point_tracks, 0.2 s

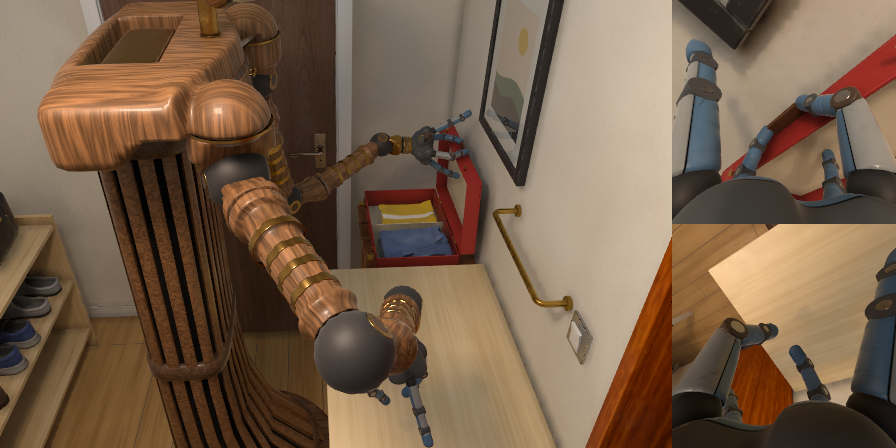R 139 395 1341, 1 81 58, 92 -23 31, 30, tips 0 -25 179, 144 0 159, 0 25 178, -145 0 159. L 436 -269 2012, 100 1 8, 6 58 -81, 54, tips 0 36 178, 124 0 174, 0 -37 177, -116 0 177. Base. Camera 1341, -1 -81 -58
0: (397.8, 358.6, 1.271)
1: (385.4, 397.3, 1.333)
2: (404.8, 390.3, 1.349)
3: (0.000, -0.025, 0.179)
4: (0.144, 0.000, 0.159)
5: (0.000, 0.025, 0.178)
6: (-0.145, 0.000, 0.159)
10: (426.6, 144.7, 2.002)
11: (463.2, 150.7, 1.982)
12: (458.2, 140.6, 2.042)
13: (0.000, 0.036, 0.178)
14: (0.124, 0.000, 0.174)
15: (0.000, -0.037, 0.177)
16: (-0.116, 0.000, 0.177)
base: (0.000, 0.000, 0.000)

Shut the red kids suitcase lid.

0: (397.8, 358.6, 1.271)
1: (385.4, 397.3, 1.333)
2: (404.9, 390.2, 1.349)
4: (0.146, 0.000, 0.157)
5: (0.000, 0.026, 0.179)
6: (-0.146, 0.000, 0.157)
10: (423.5, 144.7, 2.002)
11: (459.5, 149.6, 1.988)
12: (455.6, 141.5, 2.035)
13: (0.000, 0.017, 0.169)
14: (0.130, 0.000, 0.170)
15: (0.000, -0.008, 0.163)
